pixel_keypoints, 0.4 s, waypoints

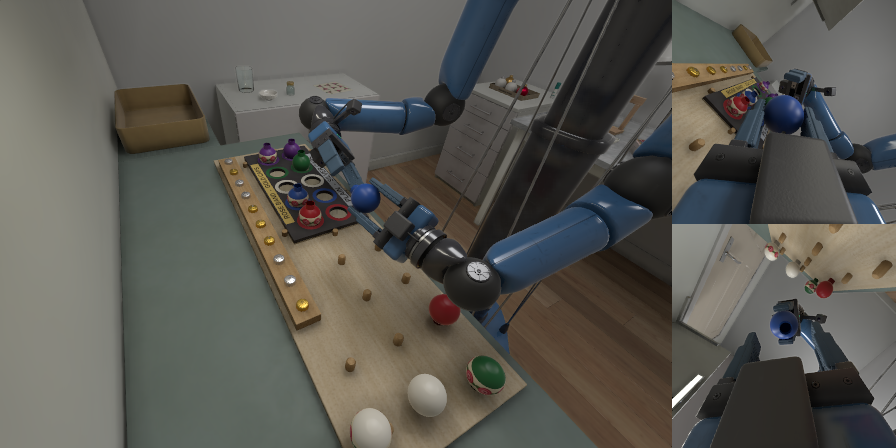R 22 -91 597, 33 76 -56, 53 34 78, 74. L 56 -45 552, -62 -59 52, 62 -77 -14, 52. Base. Camera 511, 7 -75 -66

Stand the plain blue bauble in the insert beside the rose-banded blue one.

R496392472506428460532460460 L566514555534429530510469534 B500500500
